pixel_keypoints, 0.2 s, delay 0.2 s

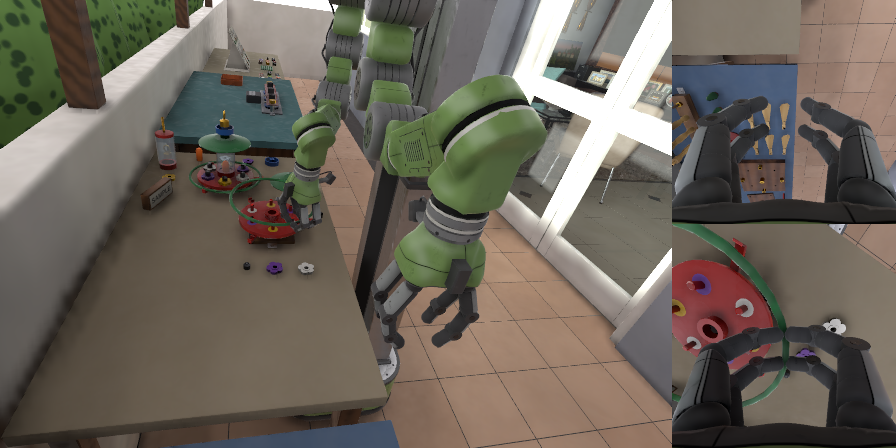R -101 1 934, -21 76 61, 62 59 -52, 1, tips 18 -8 130, 18 9 130, -18 9 129, -18 -8 129. L 98 128 459, -13 83 54, 98 3 20, 36, tips 18 26 146, 18 -26 146, -18 -26 146, -18 26 146. Base. Camera 611, 13 -83 -54

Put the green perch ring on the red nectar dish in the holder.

R466443503458498500461503504t500516488i500474480m500474481r500526479 L605538500599650501554651499t500500500i500500500m500500500r500500500 B500500500
